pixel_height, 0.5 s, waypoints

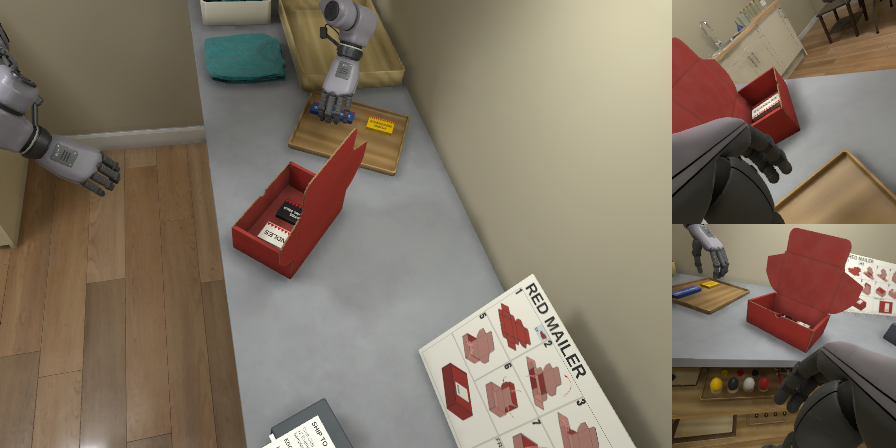R -397 853 722, 9 93 37, 97 0 -25, 39, tips 15 19 125, 23 73 126, 5 74 126, -13 74 121, -34 74 109. L 94 872 1009, 0 100 0, 30 0 95, 55, tips 15 -12 124, 24 -81 126, 5 -82 125, -14 -82 122, -36 -83 110. Base. Camera 986, 10 80 59, 99 -12 0

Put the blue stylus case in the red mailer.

R100170133500500500501t500500500i500500500m500500500r500500500l500500500 L332092084500496501501t500500500i500500500m500500500r500500500l500499500 B500500500
